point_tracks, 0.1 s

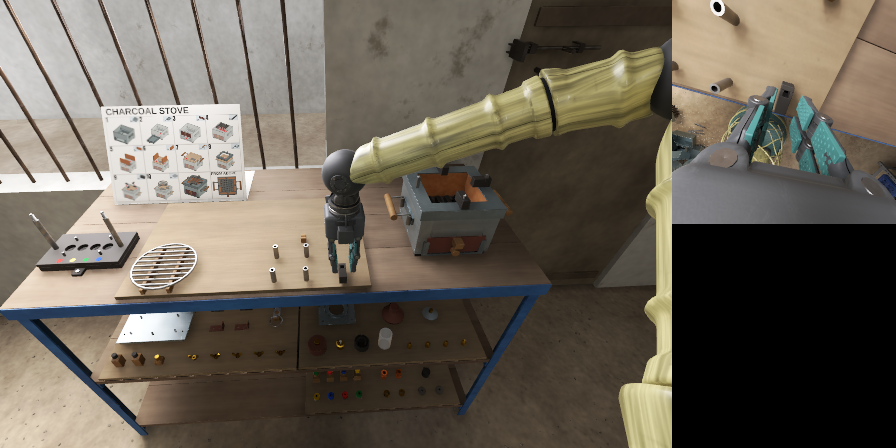R 17 83 753, 0 77 63, 100 -5 5, 29. Base. Head -9 39. Camera 618, 0 -77 -64
0: (343.0, 218.3, 0.677)
1: (331.7, 259.2, 0.752)
2: (352.7, 258.1, 0.754)
base: (0.000, 0.000, 0.000)
head: (-0.151, 0.689)

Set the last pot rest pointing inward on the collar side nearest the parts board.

0: (342.8, 220.2, 0.681)
1: (331.6, 260.7, 0.756)
2: (352.5, 259.6, 0.759)
head: (-0.148, 0.689)
